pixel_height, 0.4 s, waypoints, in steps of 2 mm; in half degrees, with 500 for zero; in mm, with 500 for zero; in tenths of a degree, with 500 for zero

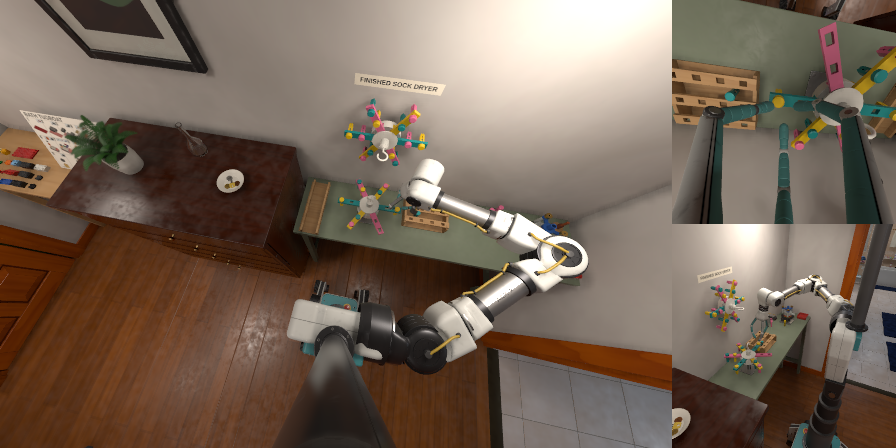R 266 874 426, -4 99 14, -84 -11 53, 34, tips 0 -24 199, 20 11 199, -20 11 200. Base. Camera 1853, 0 93 36, 100 1 0

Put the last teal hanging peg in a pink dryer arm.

R419209452487544487501t500499500i500500500m500500500 B500500500
